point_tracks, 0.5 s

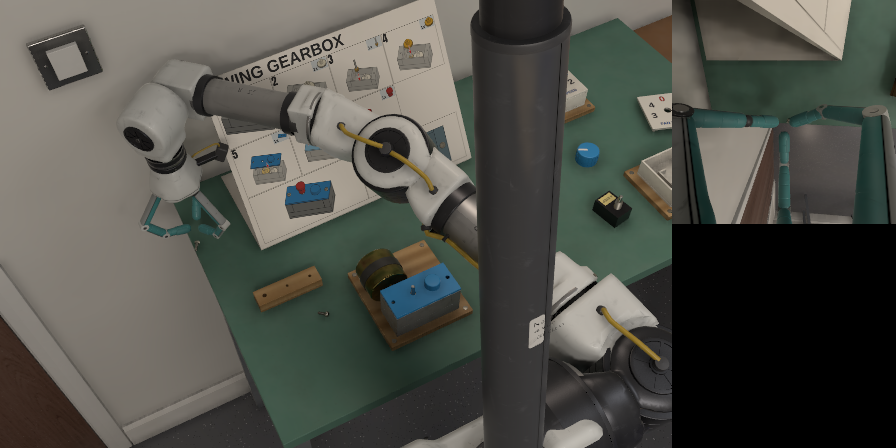R -236 15 1321, 8 55 83, -5 83 -55, 17, tips 0 -15 167, 13 7 168, -13 8 167. Base. Camera 1055, -7 -61 -79
0: (180.7, 191.0, 1.222)
1: (199.6, 222.9, 1.331)
2: (196.5, 240.8, 1.311)
3: (0.000, -0.015, 0.167)
4: (0.013, 0.007, 0.168)
5: (-0.013, 0.008, 0.167)
base: (0.000, 0.000, 0.000)

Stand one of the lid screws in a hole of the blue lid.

0: (183.8, 200.0, 1.239)
1: (202.1, 230.7, 1.349)
2: (199.1, 248.4, 1.329)
4: (0.013, 0.008, 0.168)
5: (-0.013, 0.008, 0.168)
